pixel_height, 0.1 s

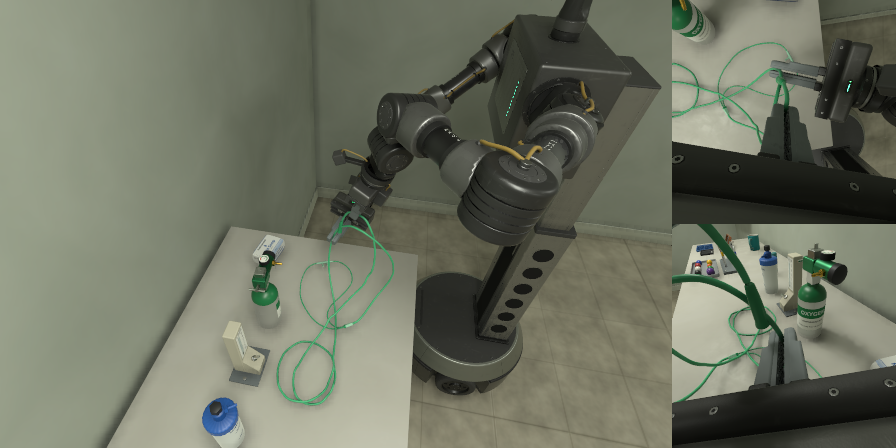R 1 699 660, -53 24 -81, -85 -17 50, 4. L 53 592 641, -26 95 17, 54 0 84, 3. Camera 861, 1 70 71, 100 -1 0

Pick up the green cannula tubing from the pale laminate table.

R332237161500500500497 L355209276500500500497
